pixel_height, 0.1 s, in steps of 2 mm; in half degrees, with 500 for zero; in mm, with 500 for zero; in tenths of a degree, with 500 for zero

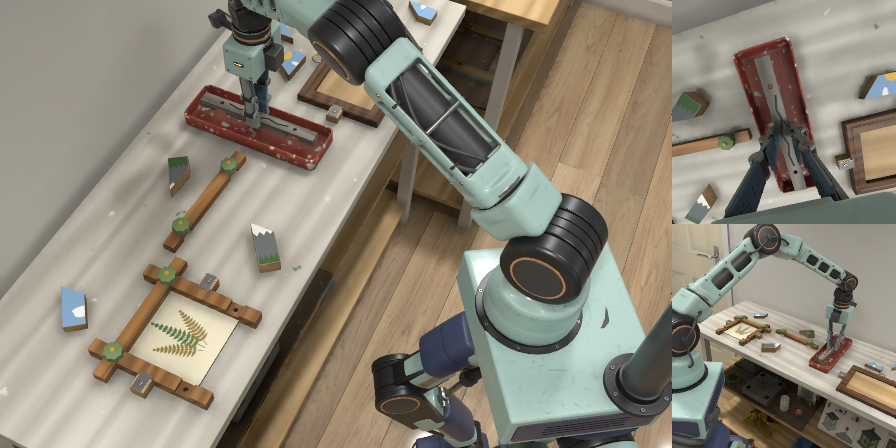R -116 1074 1024, 0 100 -1, 43 1 90, 21. Base. Camera 1930, 2 81 58, 100 -2 0

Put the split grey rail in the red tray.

R257118419500500500479 B500500500
